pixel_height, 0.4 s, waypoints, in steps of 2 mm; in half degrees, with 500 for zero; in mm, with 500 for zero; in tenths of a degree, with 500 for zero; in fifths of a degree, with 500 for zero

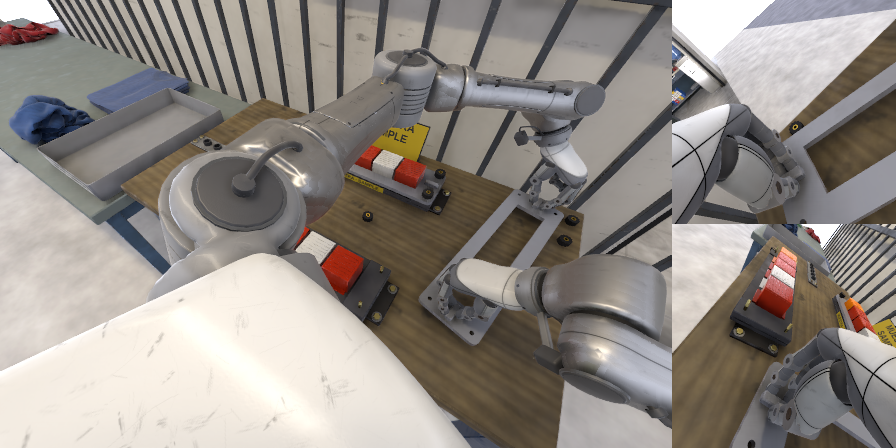R 215 491 191, 0 100 0, -69 0 72, 6, tips 16 35 134, 30 57 135, 5 58 134, -11 44 65. L 500 493 459, 0 100 0, -70 0 72, 7, tips 17 -38 134, 25 -61 136, 8 -61 135, -11 -44 63. Base. Head 58 52. Camera 1400, 0 79 62, 100 0 0

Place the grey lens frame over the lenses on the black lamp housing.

R460299486500480500494t505536484i492483492m501487492r500501496 L524172485500481500493t504466485i498517493m498516491r500498497 B501500500
